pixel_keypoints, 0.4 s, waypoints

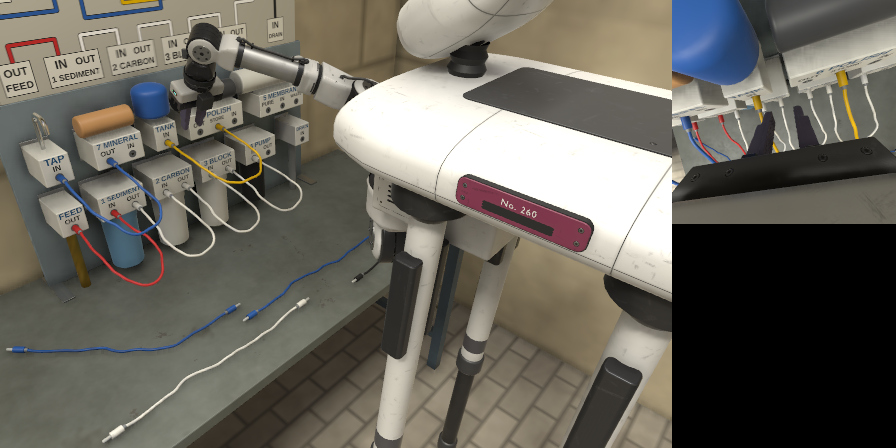R -346 -246 1204, -33 57 75, 72 -37 59, 28. Base. Camera 855, 3 -83 -55

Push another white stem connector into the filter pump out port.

R411245538396306541414301536 B500500500
